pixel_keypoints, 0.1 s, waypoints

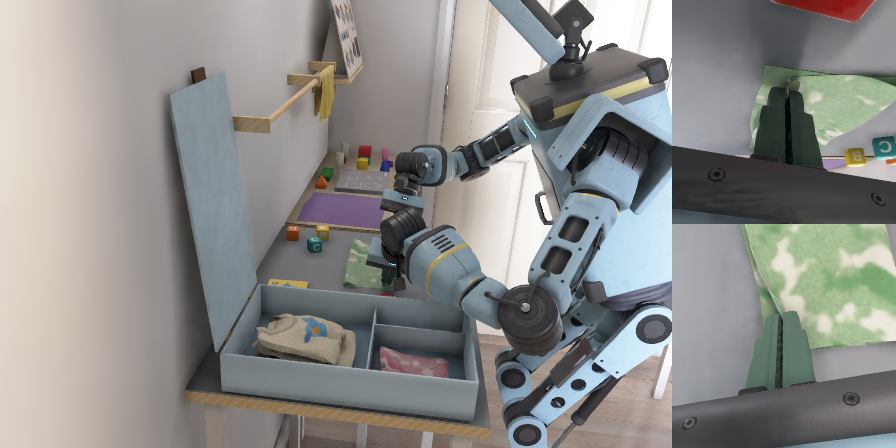R 151 39 1539, -25 95 -19, -97 -24 6, 2. L 117 123 1347, -8 54 84, -97 -24 6, 2. Base. Camera 648, 4 -92 -38

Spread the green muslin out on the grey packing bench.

R567456500563522499550517500 L557539500542576500556581500 B500500500
